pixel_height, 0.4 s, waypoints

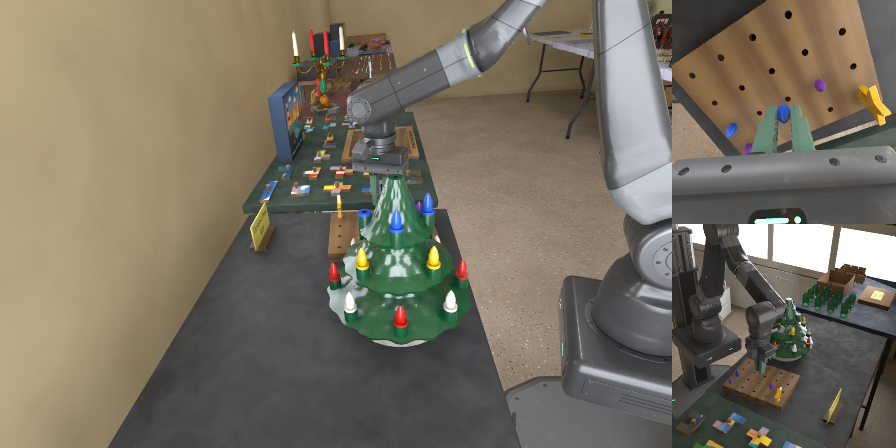R 67 388 763, 0 100 0, -91 0 42, 13. Base. Camera 478, -5 50 86, 100 9 0

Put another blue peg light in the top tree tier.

R385161218500478499487 B500500500
